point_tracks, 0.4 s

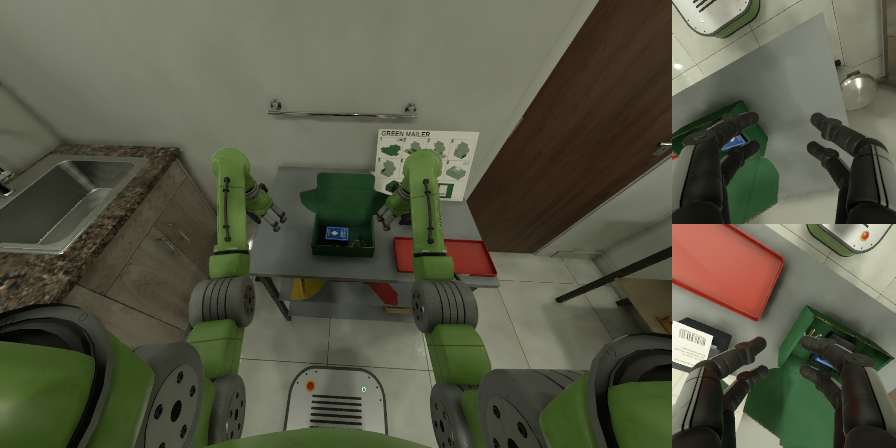R 187 -11 746, -7 49 87, -90 35 -27, 36, tips 18 -26 146, 18 26 147, -18 26 146, -18 -26 146. L -219 -12 743, 12 50 86, -87 -36 33, 55, tips 19 36 147, 18 -35 147, -18 -36 147, -18 36 147. Base. Camera 1572, 0 -61 -79
0: (403.2, 198.6, 0.641)
1: (397.9, 216.7, 0.753)
2: (384.0, 222.5, 0.738)
3: (0.018, -0.026, 0.146)
4: (0.018, 0.026, 0.147)
5: (-0.018, 0.026, 0.146)
6: (-0.018, -0.026, 0.146)
10: (253.3, 197.9, 0.640)
11: (260.2, 215.4, 0.755)
12: (277.8, 223.6, 0.730)
13: (0.019, 0.036, 0.147)
14: (0.018, -0.035, 0.147)
15: (-0.018, -0.036, 0.147)
16: (-0.018, 0.036, 0.147)
base: (0.000, 0.000, 0.000)

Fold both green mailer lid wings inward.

0: (409.3, 181.7, 0.630)
1: (394.9, 202.6, 0.741)
2: (390.2, 211.3, 0.717)
3: (0.018, -0.022, 0.146)
4: (0.018, 0.022, 0.147)
5: (-0.018, 0.022, 0.146)
6: (-0.018, -0.023, 0.146)
10: (263.7, 181.2, 0.638)
11: (277.0, 202.0, 0.749)
12: (281.8, 210.9, 0.725)
13: (0.019, 0.019, 0.144)
14: (0.018, -0.014, 0.143)
15: (-0.018, -0.014, 0.143)
16: (-0.018, 0.014, 0.143)
